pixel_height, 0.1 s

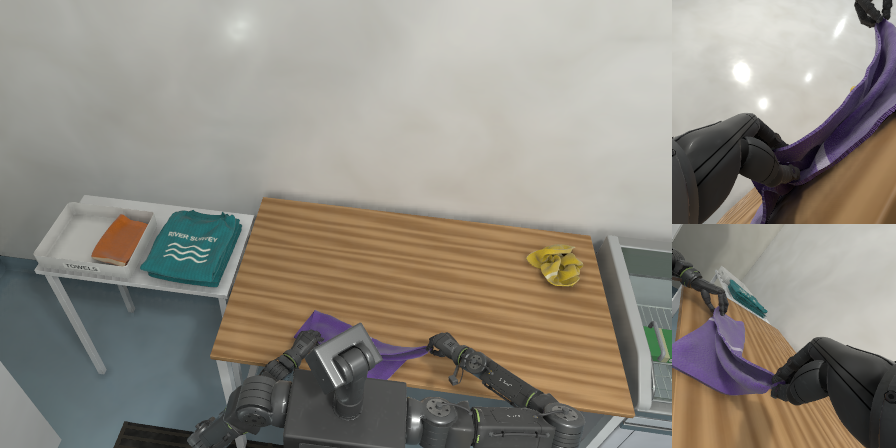R 347 1520 929, -28 89 35, -55 -45 71, 0, tips 12 31 105, 19 44 106, 3 39 105, -11 40 102, -23 40 92. L -3 1615 1016, 48 62 62, -38 79 -48, 6, tips 13 -24 106, 19 -43 106, 3 -42 107, -11 -39 103, -24 -40 92. Base. Camera 1651, 2 72 69, 100 -3 0

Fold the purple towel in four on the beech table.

R430348131500500500500t505534482i497479490m501492496r500498500l500500500 L319339036500500500494t503467486i498515494m501509494r500500500l500500500 B500500500
